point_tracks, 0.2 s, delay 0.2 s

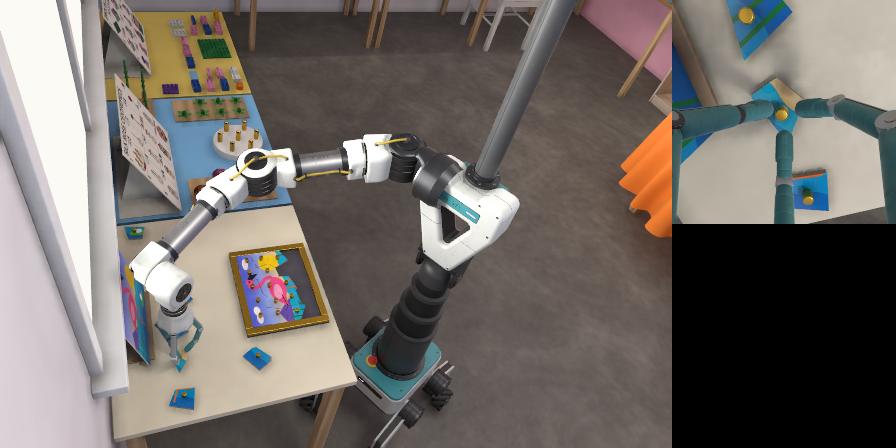R -404 329 1389, -15 67 72, 87 44 -23, 22, tips 0 -17 199, 15 9 200, -15 9 199. Base. Camera 1328, 16 -68 -72
0: (175.8, 325.3, 1.302)
1: (172.6, 346.1, 1.394)
2: (185.4, 354.0, 1.385)
3: (0.000, -0.017, 0.199)
4: (0.015, 0.009, 0.200)
5: (-0.015, 0.009, 0.199)
base: (0.000, 0.000, 0.000)

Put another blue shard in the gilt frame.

0: (174.6, 327.4, 1.303)
1: (171.1, 348.2, 1.394)
2: (183.9, 356.3, 1.385)
4: (0.014, 0.008, 0.200)
